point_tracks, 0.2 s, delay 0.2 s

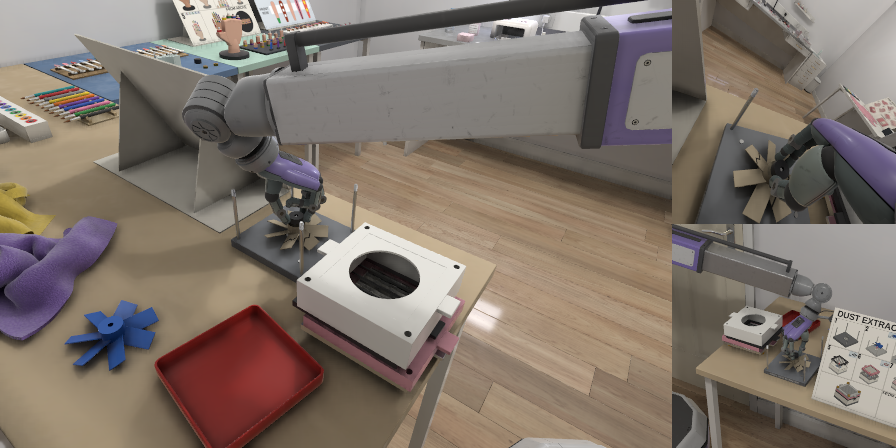R -68 -16 698, -4 81 58, 90 -22 37, 19, tips 15 31 122, 23 65 123, 6 64 122, -8 30 75, -17 31 66. Base. Camera 1216, 5 -81 -58
0: (293.3, 148.4, 0.629)
1: (283.7, 216.0, 0.691)
2: (305.1, 211.2, 0.706)
3: (0.015, 0.031, 0.122)
4: (0.023, 0.065, 0.123)
5: (0.006, 0.064, 0.122)
6: (-0.008, 0.030, 0.075)
7: (-0.017, 0.031, 0.066)
base: (0.000, 0.000, 0.000)

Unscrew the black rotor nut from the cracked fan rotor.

0: (294.1, 148.6, 0.629)
1: (292.8, 217.3, 0.689)
2: (297.9, 210.3, 0.707)
3: (0.017, 0.049, 0.115)
4: (0.023, 0.056, 0.121)
5: (0.006, 0.055, 0.120)
6: (-0.008, 0.029, 0.069)
7: (-0.016, 0.030, 0.060)
